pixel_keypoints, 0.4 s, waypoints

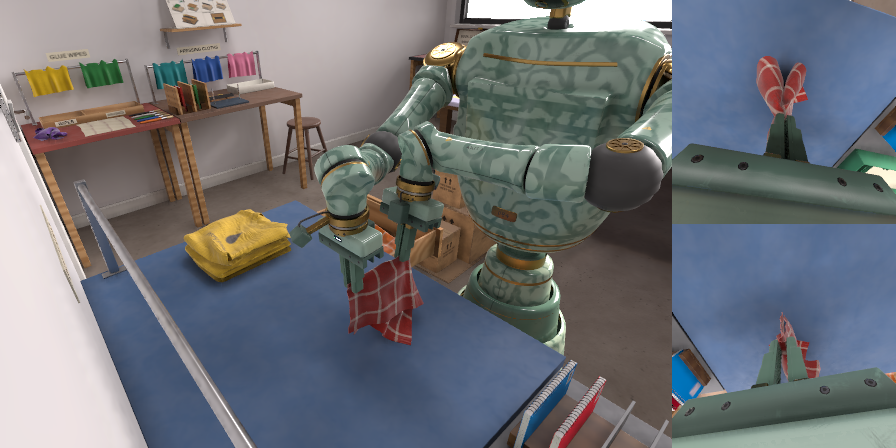R 31 104 710, 9 84 53, -65 -36 68, 10. L 130 58 784, -10 91 40, 64 36 -67, 2. Base. Camera 1376, -4 -87 -50

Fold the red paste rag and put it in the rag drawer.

R511501500521590502512581497 L575457500568545502562540497 B498500500
